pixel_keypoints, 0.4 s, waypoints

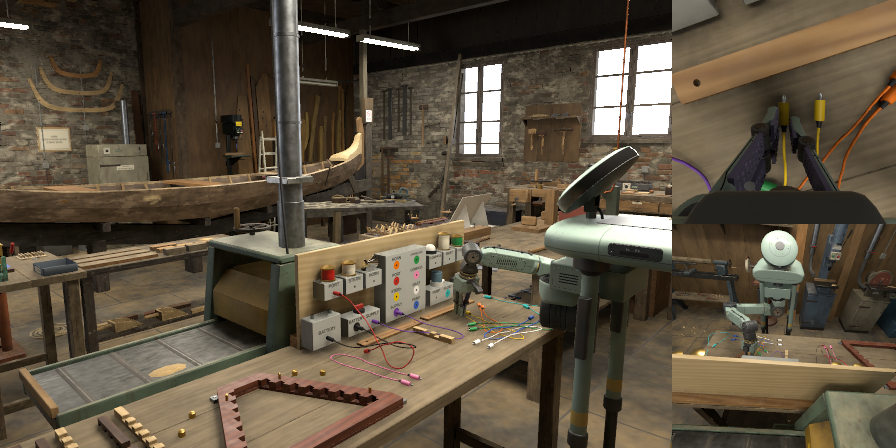R 492 339 2028, -8 93 37, 90 -9 42, 13. Base. Camera 698, -2 -99 -16

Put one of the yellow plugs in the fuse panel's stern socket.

R620570487613613488617611486 B500500500
